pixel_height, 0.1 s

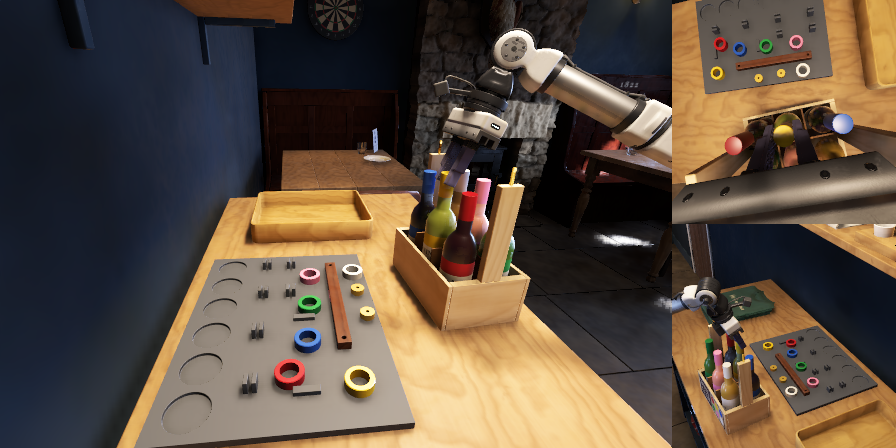R 211 170 616, -36 93 -8, -20 0 98, 25. Base. Camera 427, 1 40 92, 100 -2 0

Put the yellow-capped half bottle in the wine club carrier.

R447178254500500500475 B500500500
